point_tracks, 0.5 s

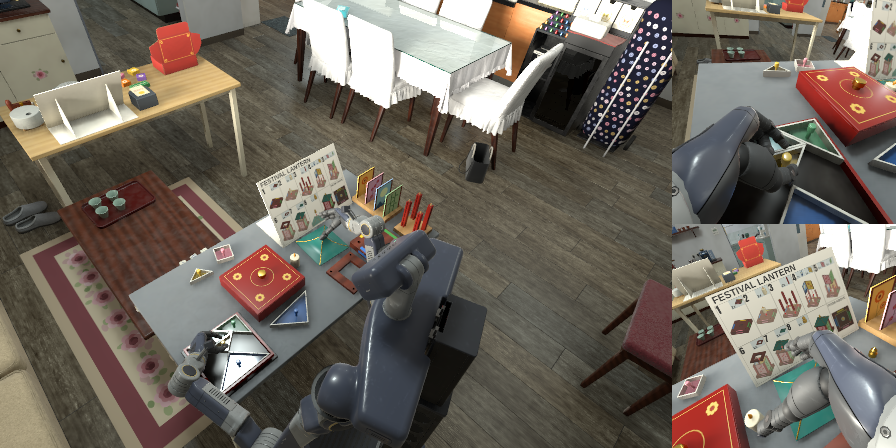R -52 6 1518, -80 42 43, -1 -72 69, 96, tips 15 -12 123, 21 106 124, 4 106 125, -13 107 122, -28 104 102. L -381 392 1334, 50 19 85, 64 58 -50, 13, tips 15 -27 124, 15 -67 125, 6 -43 74, -10 -40 66, -22 -40 59. Base. Camera 1315, 5 -69 -73
0: (347.0, 210.9, 1.466)
1: (321.1, 236.0, 1.478)
2: (321.5, 213.8, 1.558)
3: (0.015, -0.012, 0.123)
4: (0.021, 0.106, 0.124)
5: (0.004, 0.106, 0.125)
6: (-0.013, 0.107, 0.122)
7: (-0.028, 0.104, 0.102)
10: (192.0, 343.0, 1.232)
11: (223.2, 344.3, 1.326)
12: (218.3, 337.1, 1.342)
13: (0.015, -0.027, 0.124)
14: (0.015, -0.067, 0.125)
15: (0.006, -0.043, 0.074)
16: (-0.010, -0.040, 0.066)
17: (-0.022, -0.040, 0.059)
base: (0.000, 0.000, 0.000)

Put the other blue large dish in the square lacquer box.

0: (347.0, 210.9, 1.466)
1: (321.2, 236.0, 1.478)
2: (321.5, 213.8, 1.558)
10: (218.8, 328.3, 1.245)
11: (247.8, 329.2, 1.340)
12: (242.2, 322.4, 1.356)
13: (0.015, -0.027, 0.125)
15: (0.006, -0.044, 0.073)
16: (-0.010, -0.040, 0.065)
